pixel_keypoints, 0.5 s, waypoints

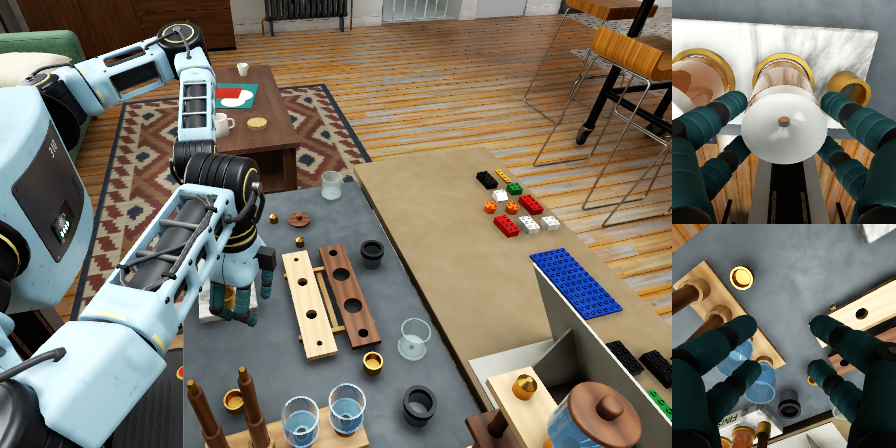R -134 118 617, -2 75 67, 27 -64 72, 35, tips 19 -26 131, 19 26 131, -19 26 131, -19 -25 131. L -247 53 856, -2 75 66, 30 64 -71, 49, tips 19 32 131, 19 -33 131, -19 -31 131, -19 32 131. Base. Camera 731, 2 -75 -67

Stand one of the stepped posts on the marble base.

R398522473401633473418587480t500501499i500500500m500500500r500500500 L371459486383546483380509491t500504500i500496500m500495500r500505500 B500500500
